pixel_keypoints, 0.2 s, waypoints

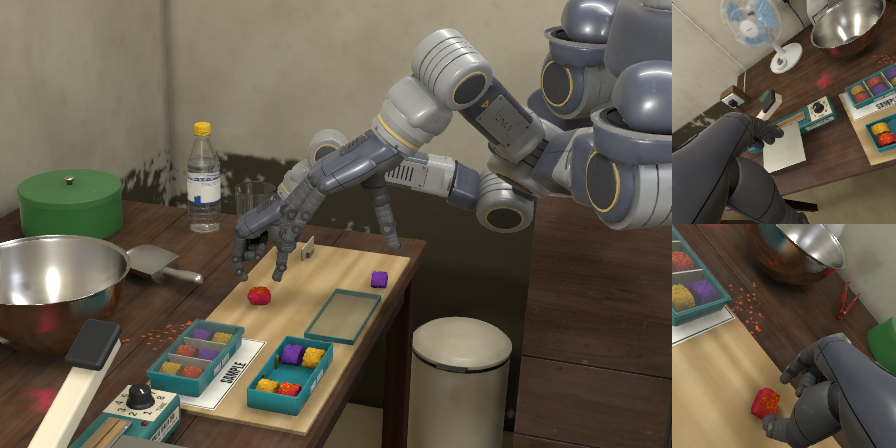R -127 83 1751, -1 93 37, -100 1 -5, 24, tips 16 20 125, 15 74 125, 6 43 74, -10 40 66, -22 39 60. L 7 17 1216, -2 93 37, 100 4 -6, 96, tips 15 12 123, 21 -106 124, 4 -106 125, -13 -107 122, -28 -104 102. Camera 793, 2 -93 -37

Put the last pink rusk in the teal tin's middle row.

R423474502434573501411574502t500500500i500500500m500500500r500500500l501500499 L508373499
